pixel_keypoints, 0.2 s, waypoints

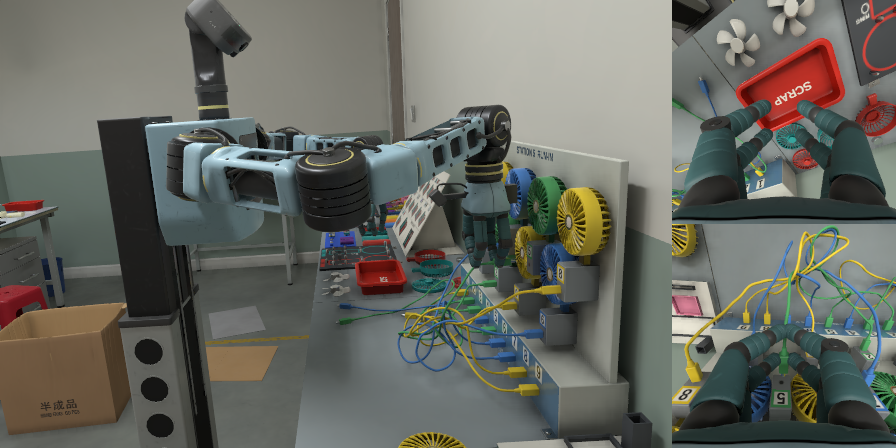R 255 58 871, 9 97 21, -6 -21 98, 0, tips 19 -3 130, 19 6 131, -19 10 131, -19 -11 131. L 100 13 1419, 7 97 22, 48 -22 85, 26, tips 18 21 131, 19 -21 131, -19 -21 131, -19 21 131. Base. Camera 1288, -7 -97 -22

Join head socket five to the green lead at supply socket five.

R647448500652554500648549500t500532474i500455456m500455459r500545460 L532441500t500500500i500499500m500500500r500500500
